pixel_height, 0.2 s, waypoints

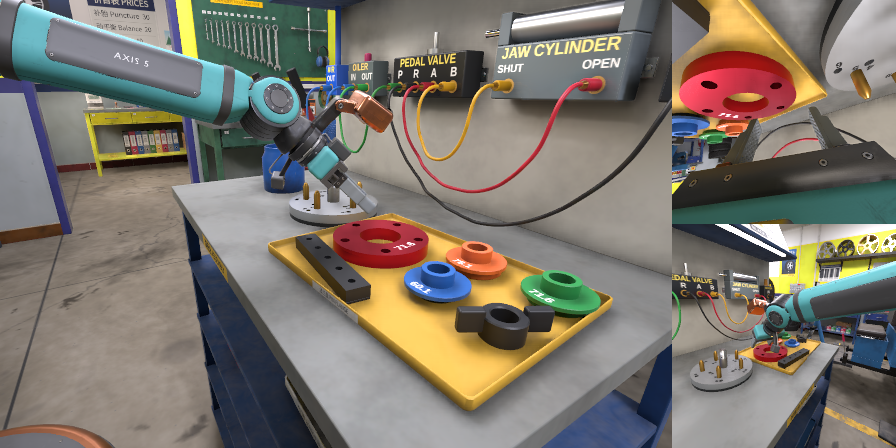R 48 187 639, 70 71 9, -13 0 99, 67. Camera 262, 0 34 94, 100 0 0

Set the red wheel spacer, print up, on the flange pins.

R365206061500500500500
